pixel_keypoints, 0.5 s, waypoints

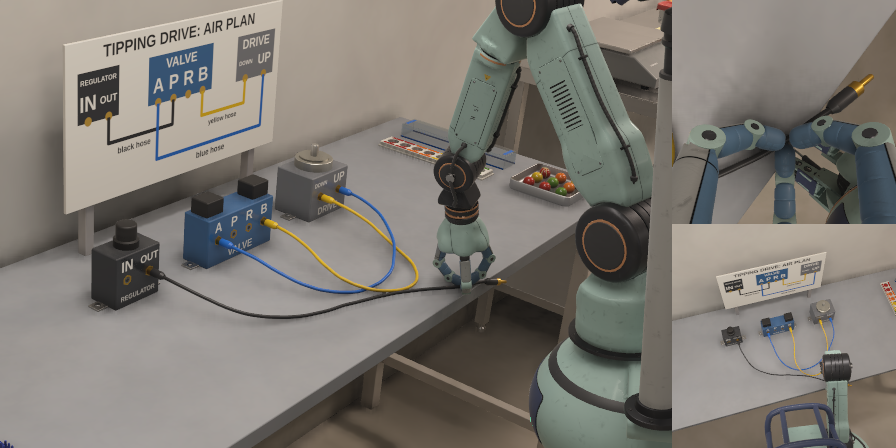R 234 113 2043, 9 85 52, 85 21 -48, 6, tips 0 -8 133, 12 7 132, -9 6 132. Base. Camera 1769, 9 -91 -41

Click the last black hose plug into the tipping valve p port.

R624504499622586498632589500t500510493i488493493m513492491 B500500500
